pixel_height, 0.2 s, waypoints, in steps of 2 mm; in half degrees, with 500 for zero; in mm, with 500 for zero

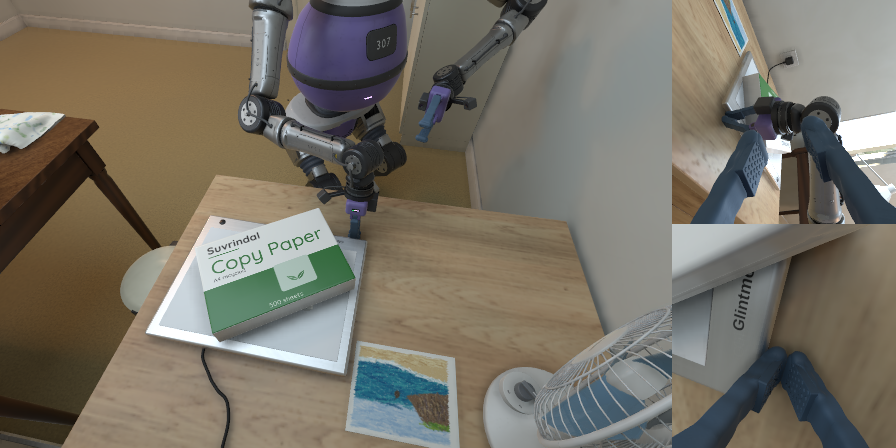R 55 661 475, -3 97 -23, 19 23 96, 0. L 226 489 668, -44 10 -89, -5 -99 -9, 29. Camera 1298, 1 80 61, 100 -1 0

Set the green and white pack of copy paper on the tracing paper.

R351246318499508501500 L424129405500500500500
